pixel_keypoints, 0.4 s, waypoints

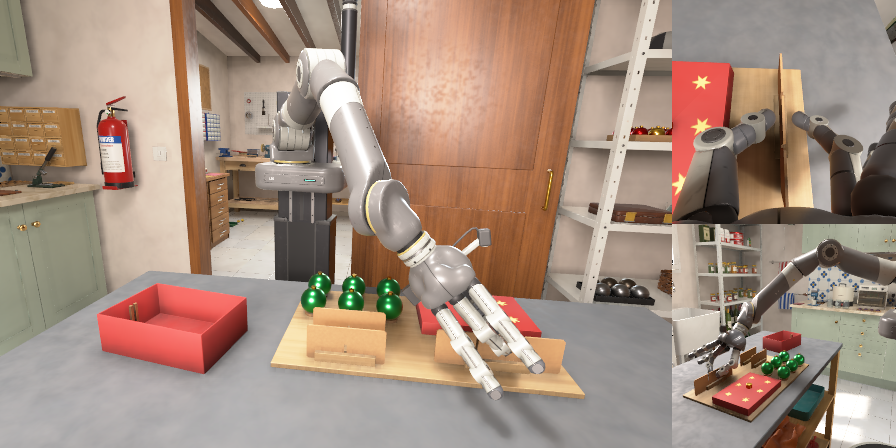R 256 181 562, 67 74 -1, -20 17 -97, 20, tips 0 -23 175, 30 124 157, 0 20 178, -30 124 157. Camera 370, 3 -97 -24

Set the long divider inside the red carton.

R608584500656661490660673511t500507500i500500500m500493500r500500500
